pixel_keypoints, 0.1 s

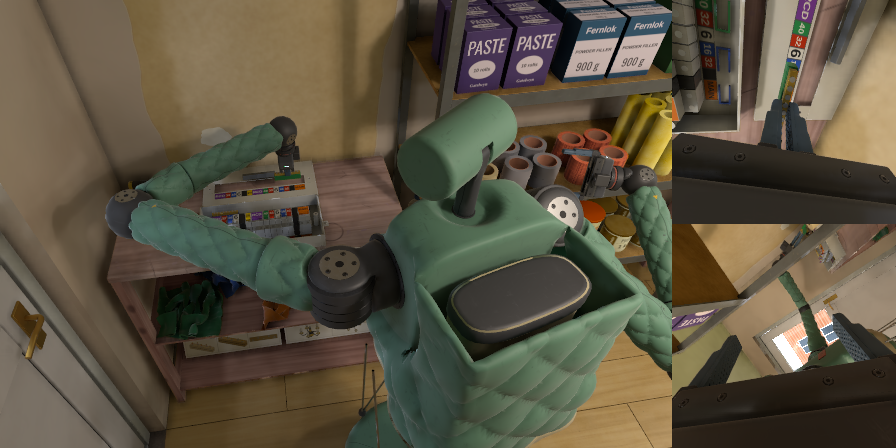R 633 -144 1351, -99 -12 7, -8 92 39, 110. L -163 -178 1608, -2 46 89, -13 -88 46, 7. Base. Camera 1139, -2 -71 -71

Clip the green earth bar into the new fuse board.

R766429500729388500717454500 L429400479433429479433435482 B500500500
